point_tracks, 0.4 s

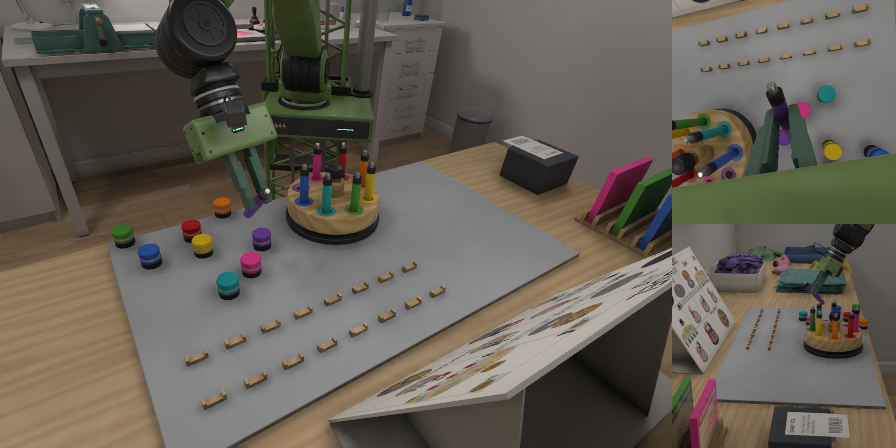R -110 -23 582, 31 92 22, -76 38 -53, 14. Base. Camera 442, 6 -82 -57
0: (228.6, 126.7, 0.556)
1: (269.2, 203.3, 0.591)
2: (249.1, 211.8, 0.573)
base: (0.000, 0.000, 0.000)

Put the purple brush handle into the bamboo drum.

0: (235.2, 106.8, 0.610)
1: (278.0, 174.6, 0.619)
2: (267.4, 179.1, 0.608)
